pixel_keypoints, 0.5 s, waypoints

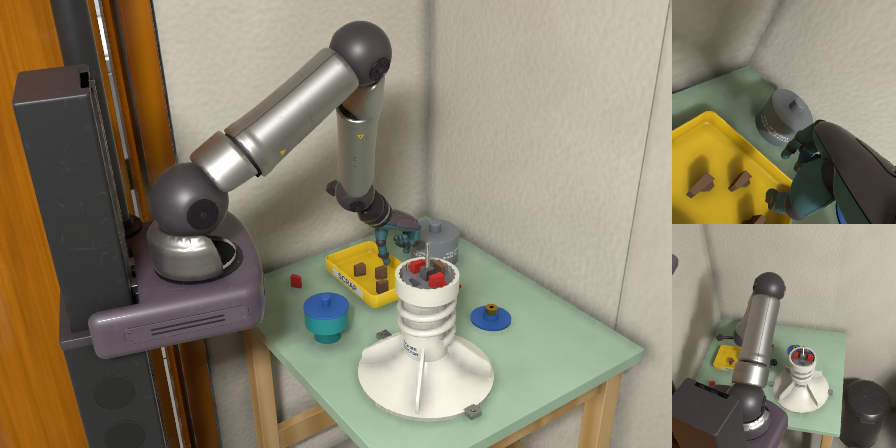R 131 64 1654, 9 85 52, 75 -40 52, 27, tips 15 18 124, 15 76 126, 6 44 74, -10 40 64, -22 40 58. Base. Camera 1577, -4 -87 -48

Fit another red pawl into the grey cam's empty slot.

R615489483605570479621556483t500499500i500500500m500500500r500500502l501499502 B500500500
